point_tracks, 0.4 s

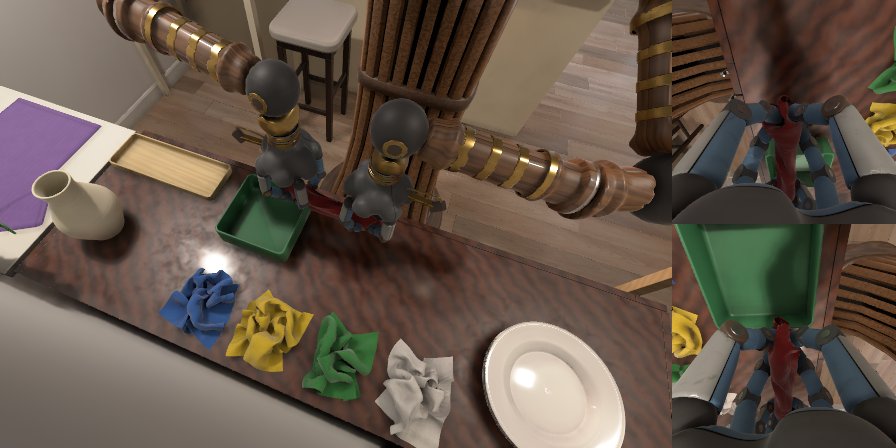R -90 -70 729, 2 48 88, 93 -33 16, 16, tips 0 -17 175, 13 1 174, 2 18 176, -18 0 176. L 73 -8 700, -6 45 89, 36 84 -40, 26, tips 0 19 176, 14 0 173, 4 -26 179, -26 4 179. Base. Camera 745, 2 -47 -88
0: (288.3, 158.2, 0.624)
1: (288.8, 195.1, 0.726)
2: (303.5, 190.1, 0.732)
3: (0.000, -0.017, 0.175)
4: (0.013, 0.001, 0.174)
5: (0.002, 0.018, 0.176)
6: (-0.018, 0.000, 0.176)
10: (377.6, 190.0, 0.593)
11: (372.3, 228.0, 0.691)
12: (363.9, 210.6, 0.709)
13: (0.000, 0.019, 0.176)
14: (0.014, 0.000, 0.173)
15: (0.004, -0.026, 0.179)
16: (-0.026, 0.004, 0.179)
base: (0.000, 0.000, 0.000)

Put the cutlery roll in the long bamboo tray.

0: (287.4, 158.0, 0.624)
1: (290.9, 193.8, 0.728)
2: (299.7, 190.9, 0.731)
3: (0.000, -0.014, 0.174)
4: (0.008, 0.000, 0.171)
5: (0.000, 0.008, 0.171)
6: (-0.009, 0.000, 0.171)
10: (378.0, 190.2, 0.592)
11: (371.2, 225.3, 0.693)
12: (365.6, 213.6, 0.706)
13: (0.000, 0.017, 0.174)
14: (0.010, 0.000, 0.171)
15: (0.000, -0.010, 0.172)
16: (-0.010, 0.000, 0.171)
base: (0.000, -0.103, 0.001)
